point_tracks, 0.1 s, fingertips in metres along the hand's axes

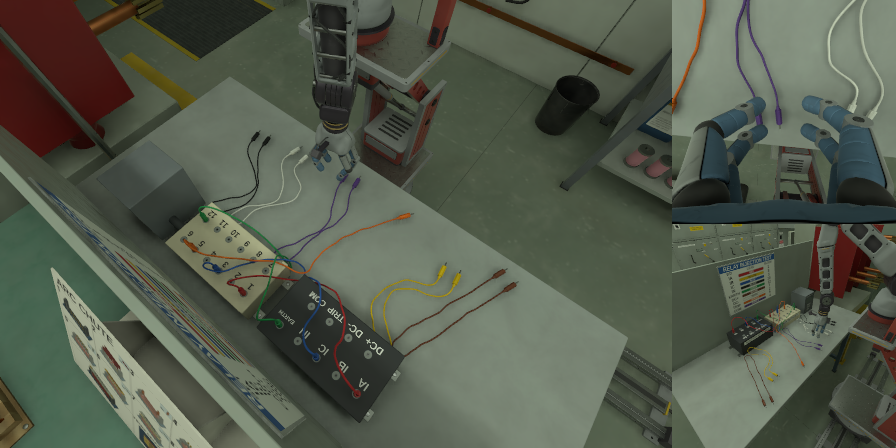R -5 -152 907, -3 50 87, -85 -46 24, 40, tips 18 -28 146, 18 28 146, -18 28 146, -18 -29 146. Base. Camera 830, 1 -45 -89
0: (334.2, 133.2, 0.803)
1: (342.7, 170.7, 0.900)
2: (323.6, 161.3, 0.914)
3 thumb: (0.018, -0.028, 0.146)
4 index: (0.018, 0.028, 0.146)
5 middle: (-0.018, 0.028, 0.146)
6 ring: (-0.018, -0.029, 0.146)
base: (0.000, 0.000, 0.000)

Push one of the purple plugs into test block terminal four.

0: (340.0, 142.8, 0.830)
1: (348.4, 176.5, 0.930)
2: (329.4, 167.5, 0.943)
5 middle: (-0.018, 0.029, 0.146)
6 ring: (-0.018, -0.028, 0.146)
